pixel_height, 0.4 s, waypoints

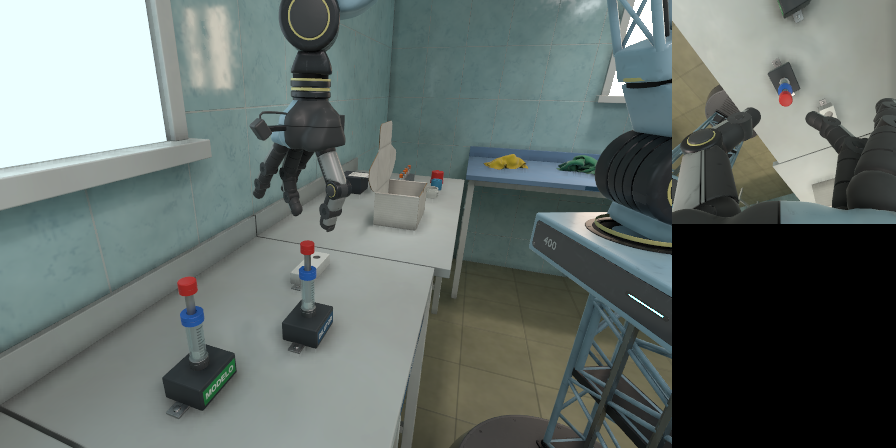R -40 192 562, -1 100 1, -65 -1 76, 62, tips 0 -44 176, 30 119 162, 0 41 178, -30 119 162. Camera 440, 1 36 93, 100 -1 0

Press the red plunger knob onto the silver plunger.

R331193277499499498509t500495501i500505495m500505501r500506495
